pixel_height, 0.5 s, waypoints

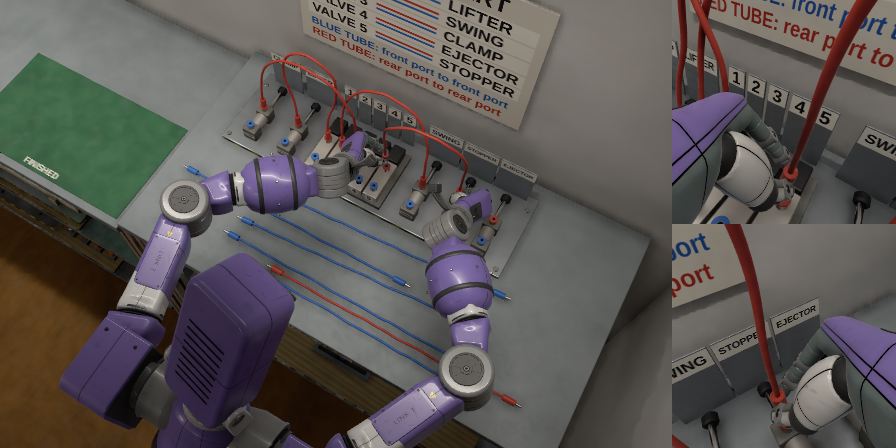R 232 1362 734, -21 74 63, 97 6 26, 0, tips 12 37 124, 16 59 126, 6 45 63, -10 43 56. L 68 1364 831, 66 74 14, 23 -3 -97, 0, tips 10 -38 123, 19 -59 127, 6 -45 62, -11 -43 56. Base. Camera 1482, -3 90 44, 100 3 0

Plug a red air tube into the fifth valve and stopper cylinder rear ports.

R460193104500502500499t505513496i503486495m500500500r500500499 L384157104501499500500t507488497i499515495m500500500r500500500 B500500500
